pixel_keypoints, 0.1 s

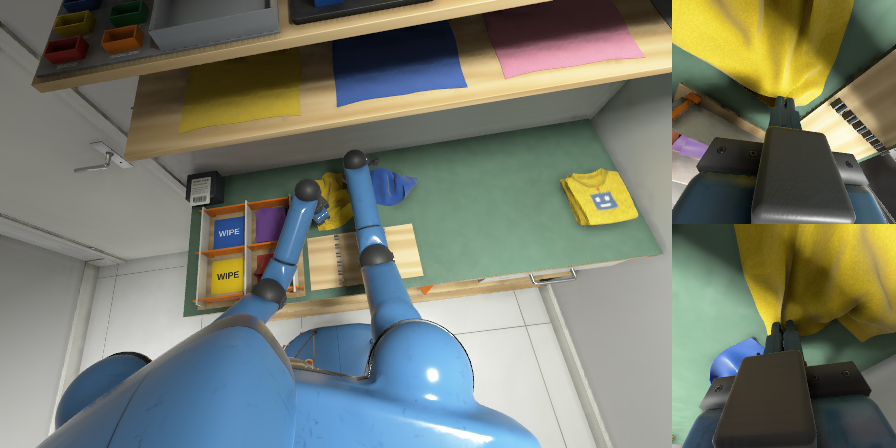R 84 -108 1156, 11 37 92, -80 -51 31, 7. L -58 -11 1110, 11 38 92, 61 71 -36, 2. Base. Camera 1044, -11 -38 -92

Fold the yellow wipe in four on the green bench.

R520432505525460502517453506 L477473501484495503482492499 B500500500
